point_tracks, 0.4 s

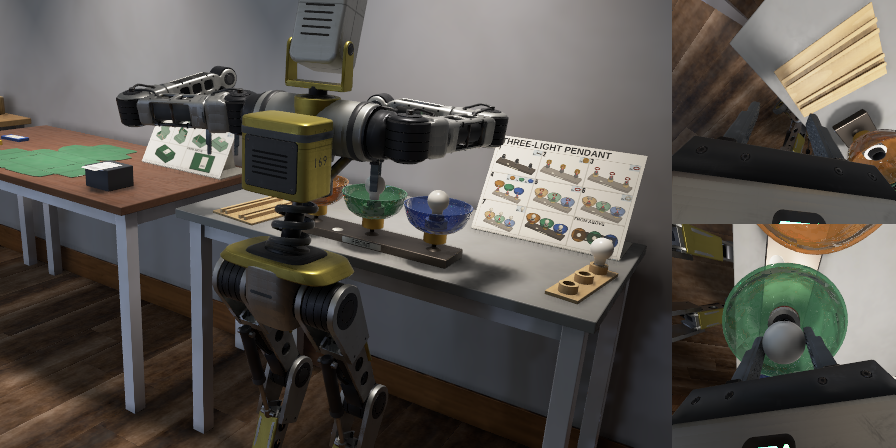R 104 -106 1773, -5 95 31, 17 -30 94, 53. L -329 -214 1934, -5 95 30, 100 3 8, 66. Base. Camera 599, 5 -95 -30
0: (377.2, 138.8, 1.736)
1: (372.4, 186.7, 1.739)
2: (375.6, 180.1, 1.808)
10: (221.8, 108.2, 1.898)
11: (236.8, 150.1, 1.937)
12: (207.0, 149.0, 1.931)
base: (0.000, 0.000, 0.000)

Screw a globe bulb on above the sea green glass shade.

0: (377.5, 139.2, 1.736)
1: (372.5, 187.6, 1.734)
2: (376.2, 179.9, 1.813)
10: (221.9, 108.1, 1.898)
11: (236.9, 150.1, 1.937)
12: (207.1, 149.0, 1.931)
